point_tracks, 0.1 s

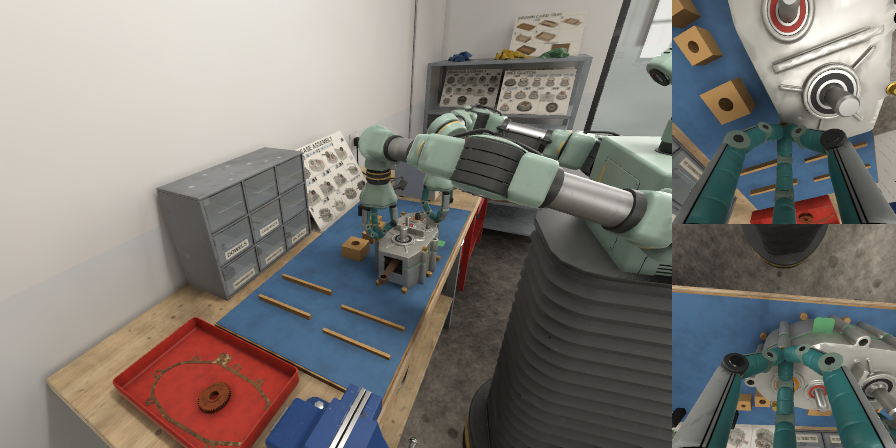R 294 -23 920, 5 88 47, -83 30 -48, 0, tips 0 -7 145, 8 3 145, -6 6 145. L 112 25 853, 5 88 48, 92 15 -37, 0, tips 0 7 144, 6 -5 145, -7 -3 145. Base. Camera 567, -6 -88 -47
0: (441.1, 175.5, 0.864)
1: (439.0, 214.2, 0.925)
2: (434.3, 216.1, 0.915)
3: (0.000, -0.007, 0.145)
4: (0.008, 0.003, 0.145)
5: (-0.006, 0.006, 0.145)
10: (377.2, 190.7, 0.796)
11: (380.3, 232.8, 0.849)
12: (373.1, 231.6, 0.857)
13: (0.000, 0.007, 0.144)
14: (0.006, -0.005, 0.145)
15: (-0.007, -0.003, 0.145)
base: (0.000, 0.000, 0.000)

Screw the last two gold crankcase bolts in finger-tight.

0: (440.6, 176.2, 0.866)
1: (440.8, 213.7, 0.932)
2: (431.8, 217.6, 0.913)
3: (0.000, -0.026, 0.148)
4: (0.021, 0.012, 0.147)
5: (-0.022, 0.012, 0.147)
10: (376.9, 191.6, 0.797)
11: (383.7, 234.1, 0.847)
12: (369.4, 231.9, 0.861)
13: (0.000, 0.027, 0.147)
14: (0.021, -0.012, 0.147)
15: (-0.022, -0.013, 0.147)
